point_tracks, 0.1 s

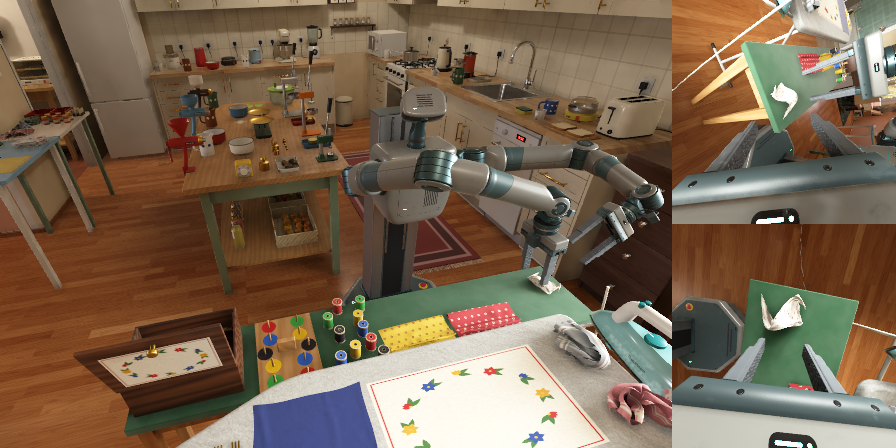R 621 153 1141, 12 83 55, 28 50 -82, 70. L 794 85 1195, -74 66 15, -65 -65 -38, 98. Base. Camera 1633, -3 -84 -54
0: (541.1, 241.3, 1.075)
1: (523.6, 263.5, 1.178)
2: (544.4, 281.1, 1.104)
10: (608.8, 225.0, 1.178)
11: (570.2, 237.5, 1.173)
12: (584.7, 260.1, 1.218)
base: (0.000, 0.000, 0.000)

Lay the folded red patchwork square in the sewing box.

0: (540.7, 241.3, 1.074)
1: (523.2, 263.5, 1.177)
2: (544.0, 281.2, 1.103)
10: (608.8, 224.7, 1.176)
11: (569.7, 237.3, 1.173)
12: (584.9, 260.0, 1.217)
